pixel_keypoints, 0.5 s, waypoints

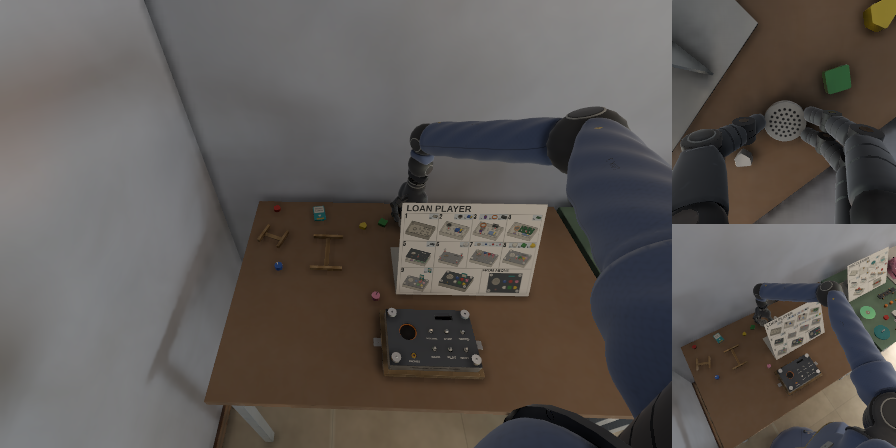R 267 -10 1213, 0 67 74, -60 -59 54, 48, tips 0 -36 177, 15 35 178, -15 34 178. Base. Camera 924, 0 -67 -74

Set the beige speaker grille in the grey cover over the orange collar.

R542482389544527399534512396t500510498i500492499m500493499 B500500500
